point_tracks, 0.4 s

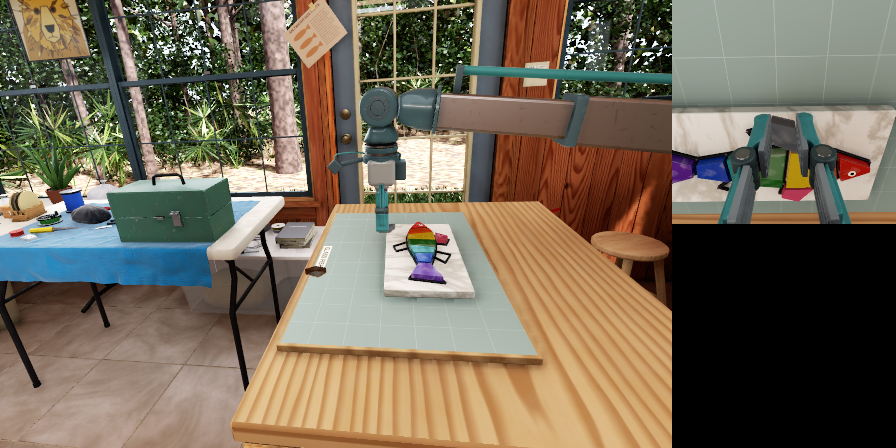R 96 -5 749, 6 93 36, 12 -36 92, 19. Base. Camera 346, -6 -93 -36
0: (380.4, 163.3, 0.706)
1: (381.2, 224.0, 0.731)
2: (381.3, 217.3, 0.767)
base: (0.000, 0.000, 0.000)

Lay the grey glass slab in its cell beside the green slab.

0: (395.6, 170.6, 0.684)
1: (400.0, 231.9, 0.713)
2: (391.9, 226.8, 0.740)
